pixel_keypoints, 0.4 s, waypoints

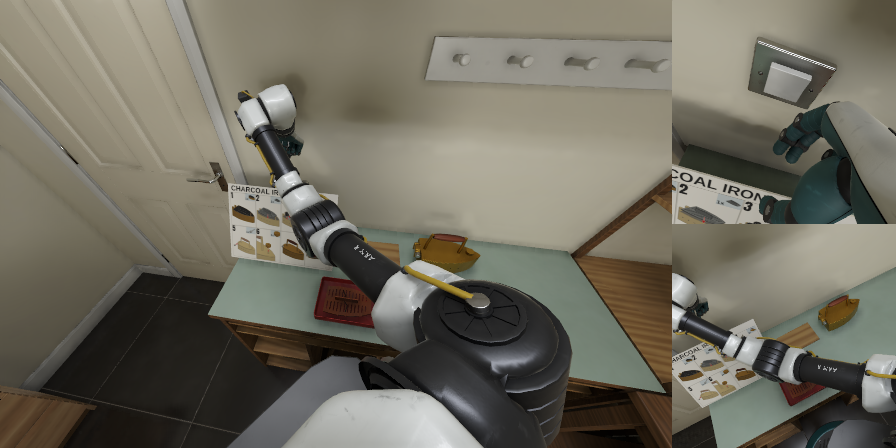R -181 -209 730, -33 70 64, 29 -57 77, 40, tips 15 20 124, 24 74 125, 6 74 125, -10 40 66, -22 39 59. Base. Camera 761, 0 -70 -72

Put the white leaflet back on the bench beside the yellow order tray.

R455390588444442581452431576t500500500i500500500m500500500r500500500l500500499 B500500500
